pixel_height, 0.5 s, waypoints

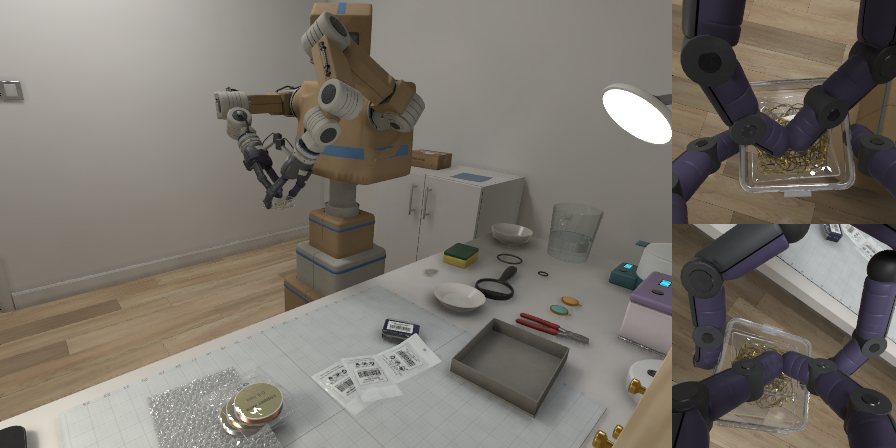R -144 245 944, 51 67 -55, -41 -38 -83, 0, tips 0 -8 144, 0 5 146. L -140 266 939, -47 83 30, 54 1 84, 61, tips 0 46 146, 0 -32 147. Camera 428, 1 32 95, 100 -3 0

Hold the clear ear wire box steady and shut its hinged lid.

R260173225500500500500t500502498i500493496 L277199164500500500486t500476496i500535488
